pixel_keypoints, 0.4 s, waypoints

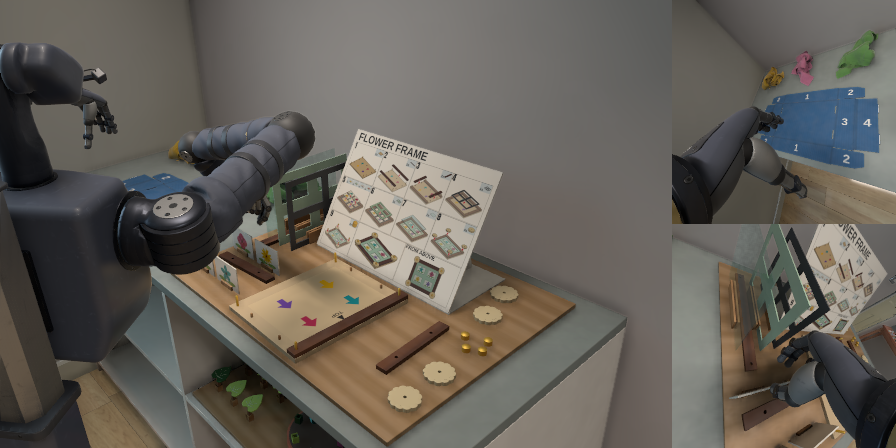R -211 -13 1491, 4 90 44, 100 -6 3, 34, tips 15 22 125, 23 71 125, 6 71 126, -10 41 66, -21 38 59. L -582 -216 1507, 4 90 44, -18 44 -88, 96, tips 15 12 123, 21 -106 124, 4 -106 125, -13 -107 122, -28 -104 102. Base. Camera 748, -5 -90 -44

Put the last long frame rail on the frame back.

R410424507406489514426494499t500500500m500500500r500500499l501500499 L255296500 B500500500
